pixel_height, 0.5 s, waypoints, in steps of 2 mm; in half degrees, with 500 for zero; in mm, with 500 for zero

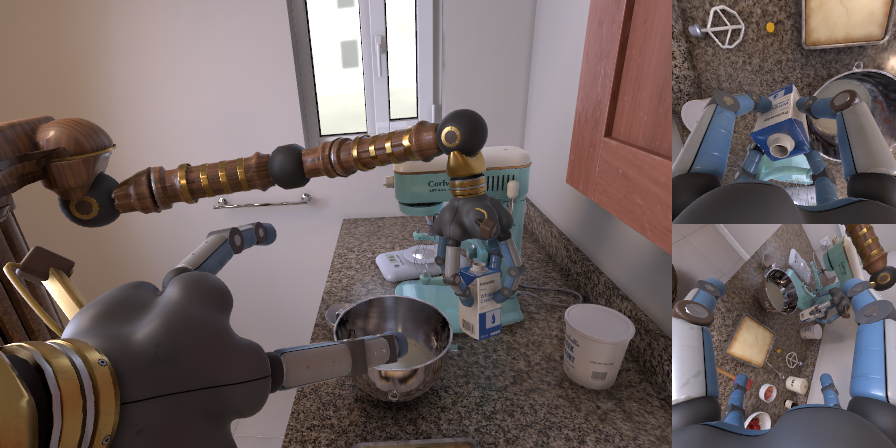R -81 229 267, 28 56 78, 96 -18 -21, 195, tips 0 -110 179, 109 0 179, 0 109 179, -109 0 179. L 224 405 606, 8 98 -18, -76 -5 -64, 53, tips 0 37 178, 37 0 178, 0 -36 178, -36 0 178. Camera 1586, -4 38 92, 100 10 0

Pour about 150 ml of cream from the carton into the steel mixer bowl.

R268356678500500500500 L428289592470472500485t500490496i485502494m501515494r514498494
